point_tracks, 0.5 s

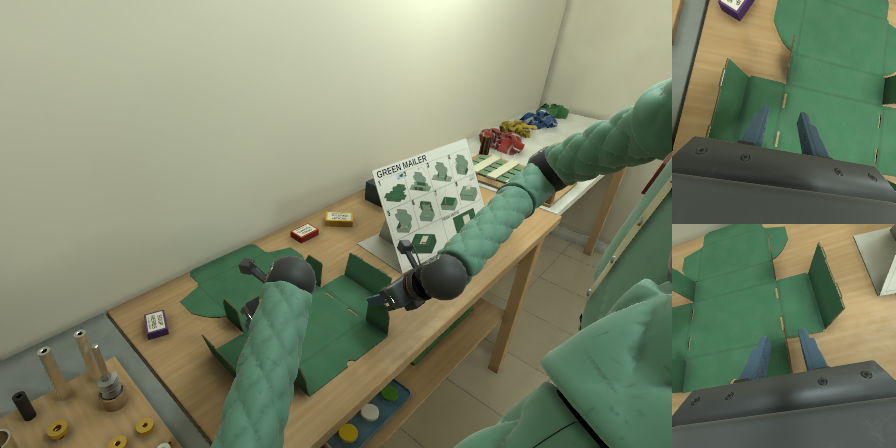R 102 167 1013, -51 31 80, 72 -35 59, 40. L -160 204 927, -39 50 77, 73 -35 59, 40. Base. Camera 770, 2 -85 -53
0: (412.9, 285.1, 0.917)
1: (370.1, 301.0, 0.995)
2: (387.4, 289.3, 1.031)
10: (275.4, 298.4, 0.834)
11: (270.8, 312.5, 0.945)
12: (247.3, 326.1, 0.909)
base: (0.000, 0.000, 0.000)

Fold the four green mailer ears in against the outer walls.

0: (410.2, 295.6, 0.931)
1: (368.3, 310.6, 1.009)
2: (385.4, 298.7, 1.045)
10: (275.3, 298.4, 0.834)
11: (270.7, 312.5, 0.945)
12: (247.3, 326.1, 0.909)
